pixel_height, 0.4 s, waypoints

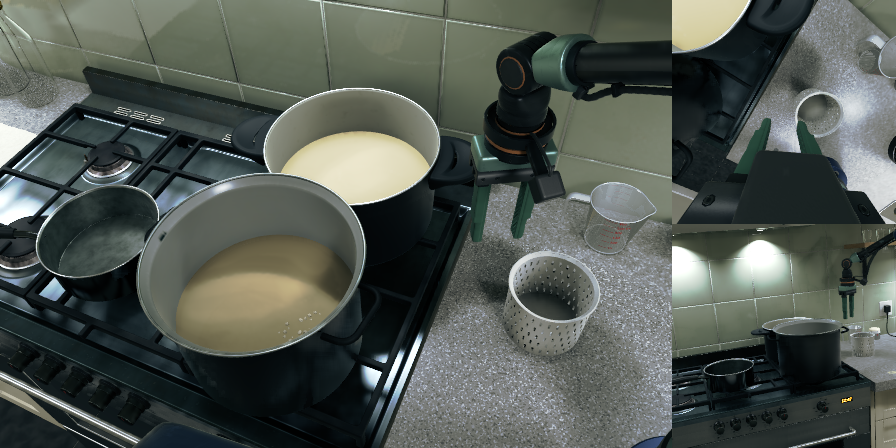R 152 547 459, 0 100 0, 100 0 5, 38. Camera 751, -6 75 66, 100 8 0

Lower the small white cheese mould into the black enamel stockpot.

R517272126500515500493
